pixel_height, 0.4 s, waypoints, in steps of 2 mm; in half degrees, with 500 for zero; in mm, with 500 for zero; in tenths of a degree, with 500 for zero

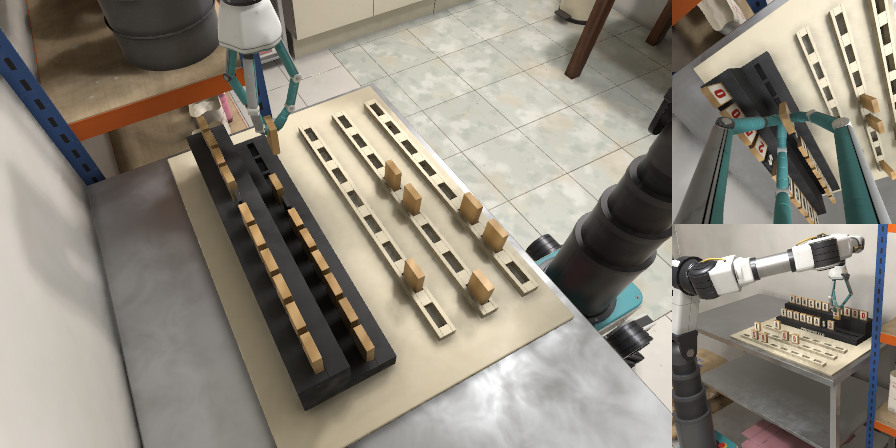R -131 478 535, -2 100 -6, 85 -1 -53, 6, tips 0 -8 197, 13 8 199, -5 -1 197. Base. Camera 1457, -4 81 58, 100 5 0

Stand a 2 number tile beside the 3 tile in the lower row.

R260159459499500501494t500508497i483486492m513499496
